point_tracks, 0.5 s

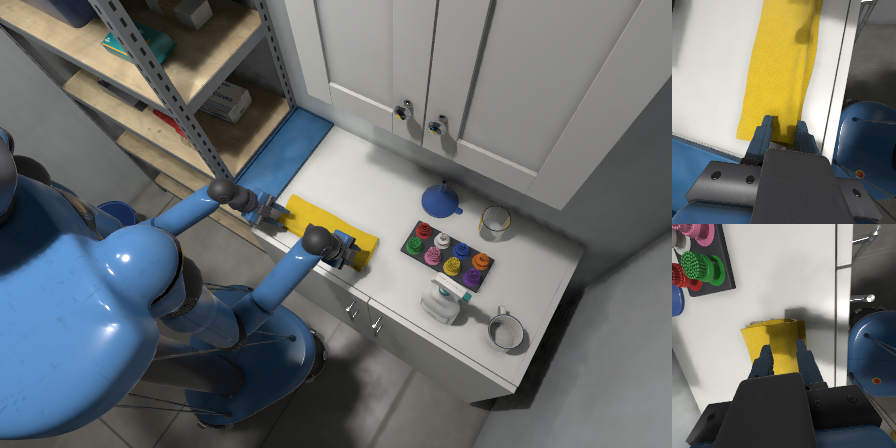R 47 90 1260, 41 21 89, -44 90 -1, 34. L -168 -21 1339, 64 31 70, -46 89 2, 34. Base. Camera 1246, -11 -41 -91
0: (334.0, 247.1, 1.154)
1: (355.1, 245.5, 1.260)
2: (346.9, 262.3, 1.260)
10: (250.6, 202.7, 1.255)
11: (276.8, 223.9, 1.340)
12: (284.7, 208.4, 1.339)
base: (0.000, 0.000, 0.000)

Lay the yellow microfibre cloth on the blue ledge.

0: (334.4, 223.0, 1.185)
1: (358.6, 235.3, 1.278)
2: (349.6, 250.9, 1.265)
10: (263.0, 185.4, 1.265)
11: (283.0, 214.9, 1.339)
12: (292.5, 200.7, 1.351)
